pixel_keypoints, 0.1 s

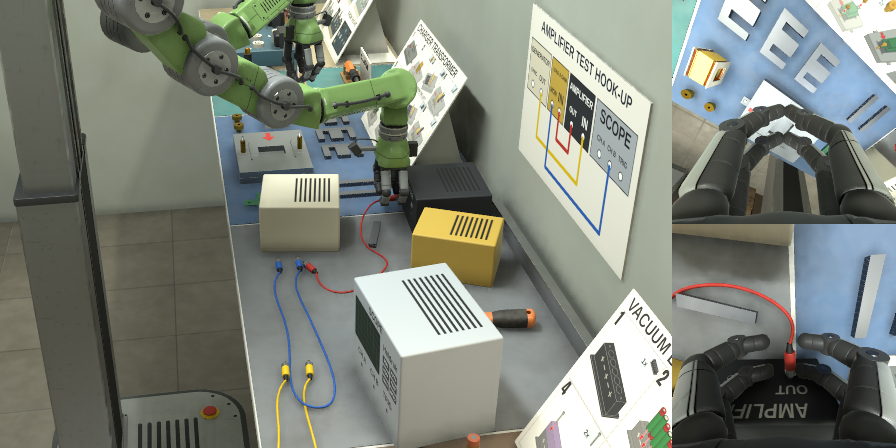R 114 -52 2088, -2 87 49, -13 -48 87, 27, tips 18 -21 130, 18 22 131, -18 19 130, -18 -19 130. L -76 -349 2315, 0 87 49, 70 35 -63, 0, tips 18 7 146, 18 -6 146, -18 -7 146, -18 6 146. Base. Camera 1014, 0 -87 -49

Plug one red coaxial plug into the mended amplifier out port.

R553389501552471502549458500t500501500i500499500m500500499r500500500 L466207500t500497499i500503498m500503498r500497498 B500500500
